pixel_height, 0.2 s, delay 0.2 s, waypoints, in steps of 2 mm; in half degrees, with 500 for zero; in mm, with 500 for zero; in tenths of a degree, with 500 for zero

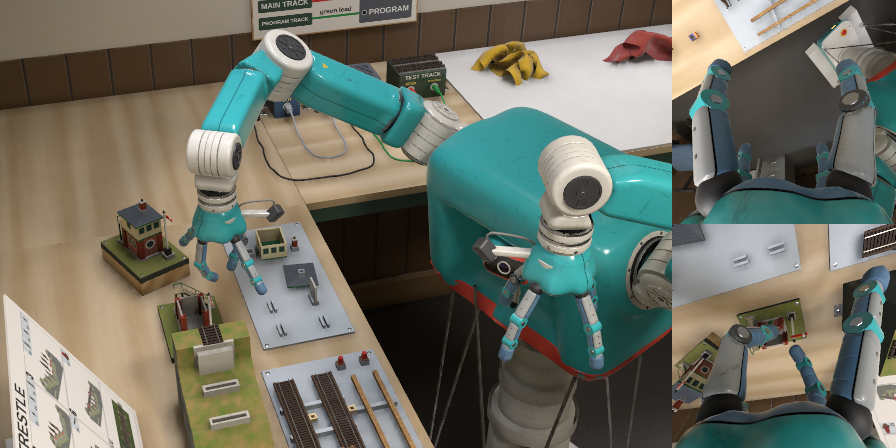R -174 971 1320, 0 100 1, -68 1 -74, 22, tips 0 -18 123, 90 0 114, 0 18 123, -93 0 111. L 263 786 954, 0 100 0, -60 0 80, 126, tips 0 73 123, 73 0 123, 0 -73 123, -73 0 123. Base. Camera 1919, 0 56 83, 100 -1 0

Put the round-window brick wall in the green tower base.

R238266470500451500501i503500497m500501500r497500498 L549327566500500500500 B499500500
